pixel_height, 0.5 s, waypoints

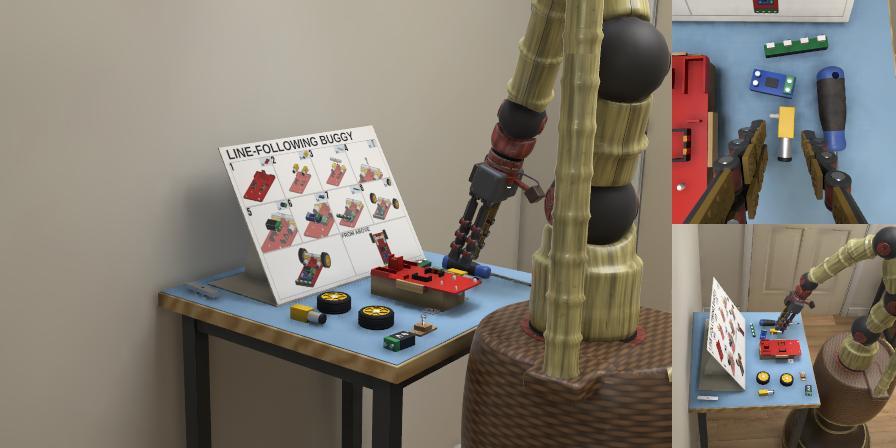R 252 467 1695, -27 94 22, 63 0 77, 35. Camera 534, 0 24 97, 100 -1 0

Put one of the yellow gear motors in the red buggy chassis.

R461268028499510500500
